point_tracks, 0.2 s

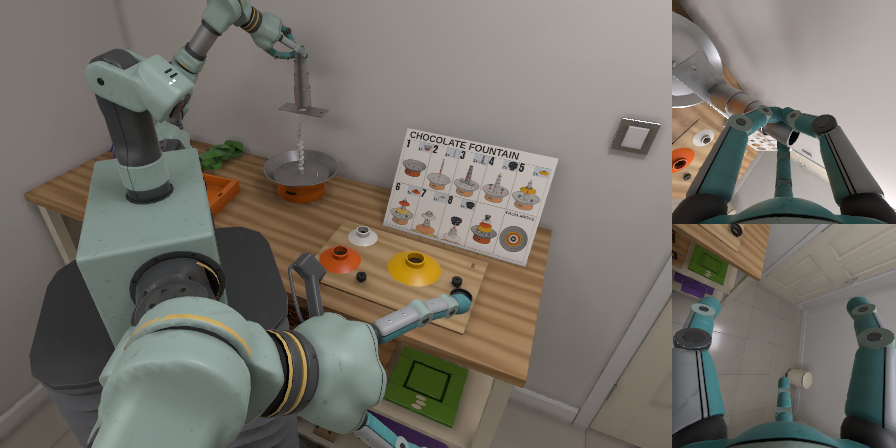R 71 141 439, 69 20 70, 70 8 -71, 142, tips 0 -82 147, 71 41 147, -71 41 147. L -114 -485 1248, 62 18 76, 9 -98 17, 17, tips 0 3 146, 6 -5 146, -33 -20 146. Camera 820, 0 -81 -59
0: (319.9, 369.5, 0.355)
1: (347.8, 344.0, 0.496)
2: (483.7, 395.2, 0.381)
3: (0.000, -0.082, 0.147)
4: (0.071, 0.041, 0.147)
5: (-0.071, 0.041, 0.147)
10: (262.5, 27.8, 1.157)
11: (295.1, 44.0, 1.251)
12: (293.7, 56.1, 1.245)
13: (0.000, 0.003, 0.146)
14: (0.006, -0.005, 0.146)
15: (-0.033, -0.020, 0.146)

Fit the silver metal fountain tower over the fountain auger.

0: (320.6, 369.6, 0.355)
1: (348.1, 343.9, 0.497)
2: (484.3, 395.3, 0.381)
10: (257.6, 29.0, 1.184)
11: (289.7, 45.0, 1.278)
12: (288.5, 56.0, 1.273)
13: (0.000, -0.015, 0.134)
14: (-0.016, 0.010, 0.128)
15: (-0.010, -0.005, 0.137)
